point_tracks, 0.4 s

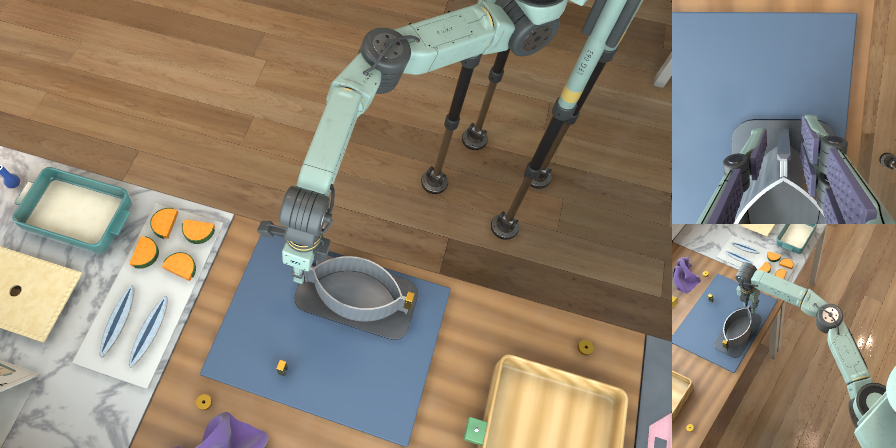R -66 86 1221, -6 44 90, 32 -84 43, 32. Camera 1941, -1 -46 -89
0: (302.5, 241.4, 1.113)
1: (297.2, 277.6, 1.210)
2: (306.2, 254.8, 1.232)

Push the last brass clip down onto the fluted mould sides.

0: (307.5, 234.6, 1.075)
1: (297.7, 275.0, 1.168)
2: (304.5, 246.1, 1.196)
